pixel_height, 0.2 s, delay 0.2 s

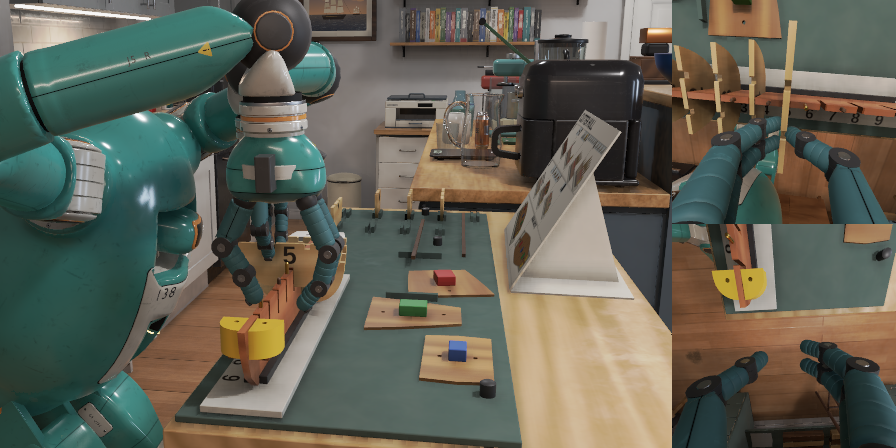R -53 218 660, 2 100 0, 99 -2 -16, 34, tips 0 -26 145, 12 25 146, -12 25 147. L -90 255 954, 5 100 7, -14 7 -99, 0, tips 0 9 145, 12 -8 147, -12 -9 146. Base. Camera 384, 0 23 97, 100 0 0

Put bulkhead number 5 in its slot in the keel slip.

R280289166500500500499t500500500i500501500m500500500 L269246129499499504499t500484493i500515493m500512495 B500500500
